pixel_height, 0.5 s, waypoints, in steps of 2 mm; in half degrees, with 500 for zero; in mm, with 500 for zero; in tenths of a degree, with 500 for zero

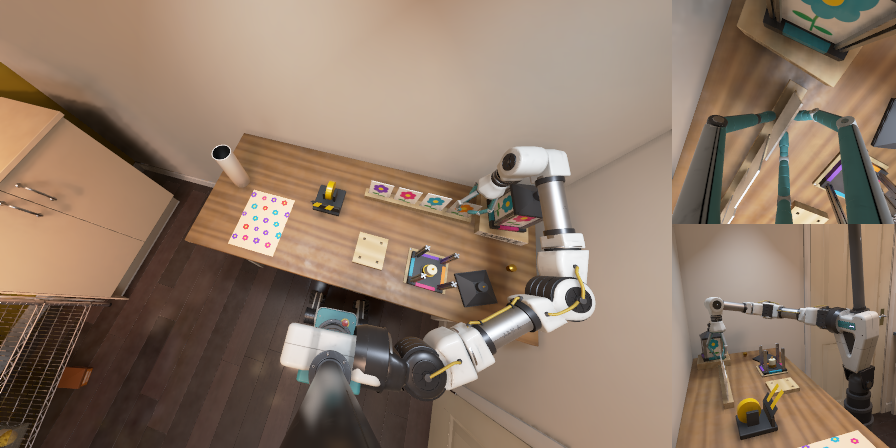R 505 805 378, 0 100 -1, -28 -1 -96, 29, tips 0 -21 199, 18 10 199, -18 10 200. Base. Camera 1746, -1 93 36, 100 1 0

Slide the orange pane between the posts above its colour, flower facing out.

R461209460500500500500i500500500m500500499 B500500500
